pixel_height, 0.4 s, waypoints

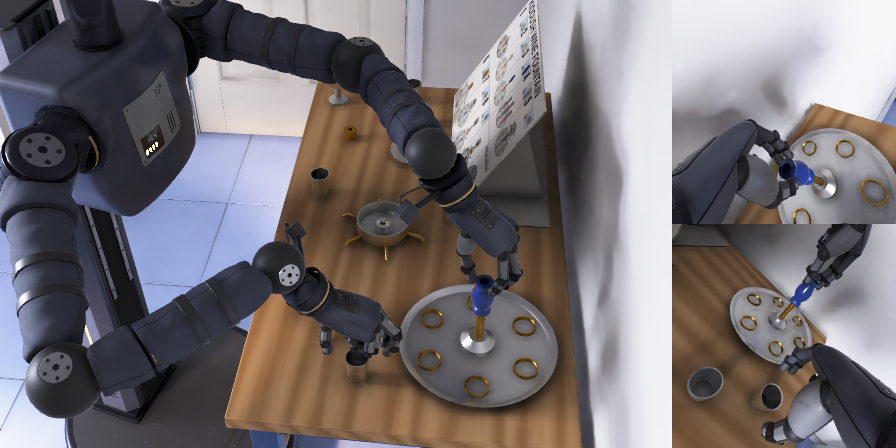R -6 1010 817, 0 100 0, 100 0 2, 73, tips 15 2 124, 24 89 125, 6 93 125, -10 40 66, -22 39 60. L 190 928 871, 2 100 0, -84 2 55, 22, tips 15 -27 124, 24 -64 125, 6 -64 125, -10 -43 56, -22 -41 51. Base. Camera 1086, -3 68 74, 100 4 0

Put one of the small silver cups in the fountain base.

R356346072500500500484t500509500i500491500m500492500r500500500l500500500 L481301109500500500485t501486496i499507498m500506498r500500500l500500500 B500500500
